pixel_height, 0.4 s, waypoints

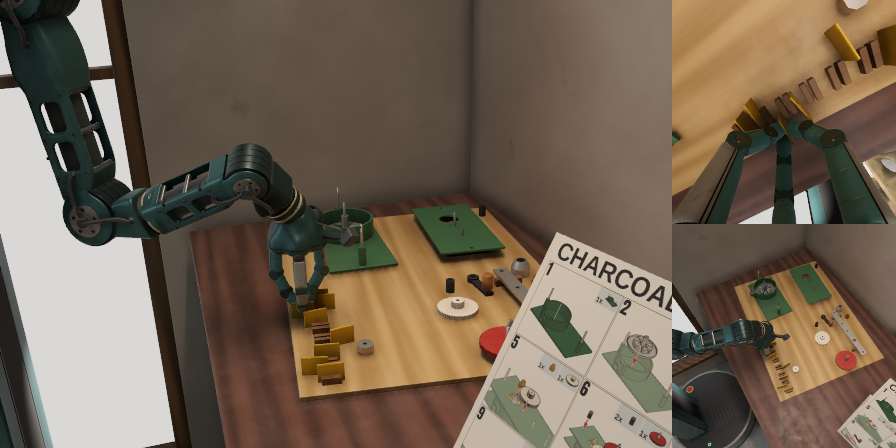R -83 522 1003, 0 100 0, -82 0 -58, 4, tips 0 -8 153, 11 6 153, -9 5 153. Base. Camera 562, -2 37 93, 100 5 0

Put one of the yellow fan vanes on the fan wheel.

R301291054500500500502t500515490i476486485m522487485 B500500500
